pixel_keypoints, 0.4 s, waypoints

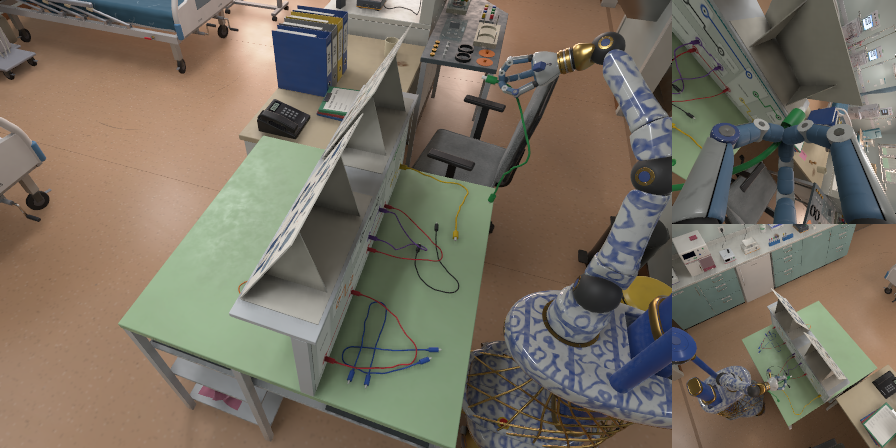R 452 -393 1156, -80 12 59, 6 -96 27, 0, tips 0 -8 134, 4 3 132, -7 7 134. Base. Camera 1185, 0 -66 -75

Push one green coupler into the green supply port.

R709265500t500512491i491494492m513490488 B500500500
